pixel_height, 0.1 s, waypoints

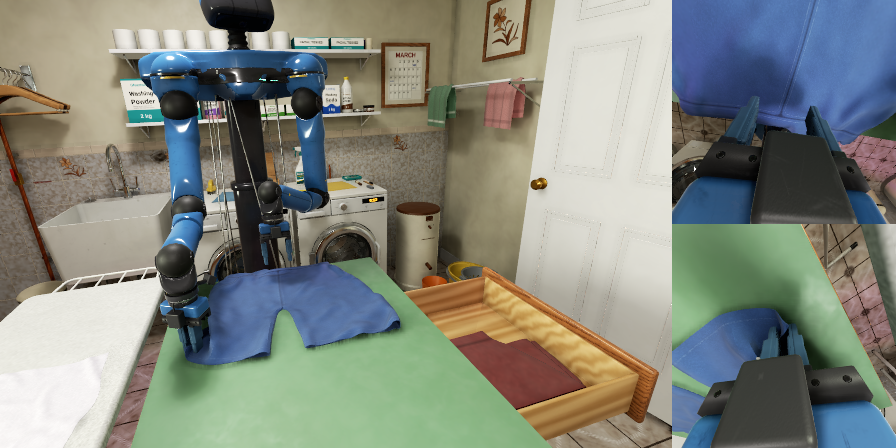R -366 523 680, 0 100 0, -98 0 20, 14. L -214 467 1040, 5 99 -16, -95 0 -31, 68. Base. Camera 697, -1 32 95, 100 4 0

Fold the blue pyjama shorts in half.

R192345171500500501493 L277258231 B501500500
